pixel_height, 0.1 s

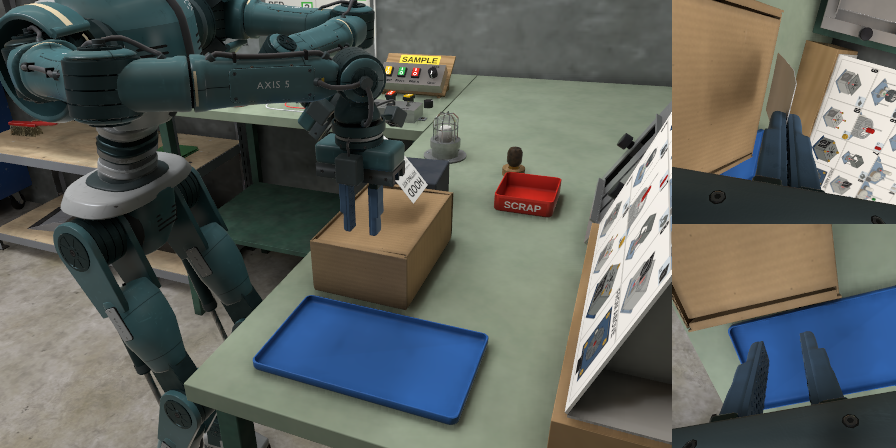R 16 403 771, 0 100 0, 90 0 -43, 28. L 44 349 946, 72 61 -33, 55 -79 -25, 0. Base. Camera 549, -2 46 89, 100 5 0

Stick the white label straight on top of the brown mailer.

R361222146 L371154191498502495499 B500500500
